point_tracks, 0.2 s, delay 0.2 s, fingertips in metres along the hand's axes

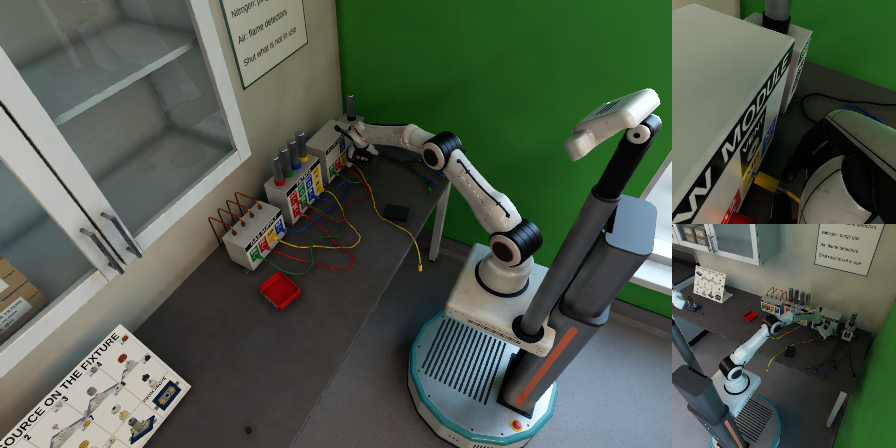R 72 -272 1851, -32 64 70, 51 -50 70, 6, tips 25 48 153, 26 86 155, 9 63 91, -14 60 80, -32 59 73. Base. Camera 2049, -7 -67 -73
0: (360.0, 144.5, 1.768)
1: (349.2, 165.7, 1.843)
2: (351.9, 163.5, 1.860)
3 thumb: (0.025, 0.048, 0.153)
4 index: (0.026, 0.086, 0.155)
5 middle: (0.009, 0.063, 0.091)
6 ring: (-0.014, 0.060, 0.080)
7 little: (-0.032, 0.059, 0.073)
base: (0.000, 0.000, 0.000)

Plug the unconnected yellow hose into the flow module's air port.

0: (359.9, 144.6, 1.768)
1: (349.1, 165.8, 1.842)
2: (351.9, 163.5, 1.861)
3 thumb: (0.025, 0.048, 0.154)
4 index: (0.025, 0.084, 0.156)
5 middle: (0.009, 0.062, 0.106)
6 ring: (-0.014, 0.057, 0.093)
7 little: (-0.030, 0.056, 0.084)
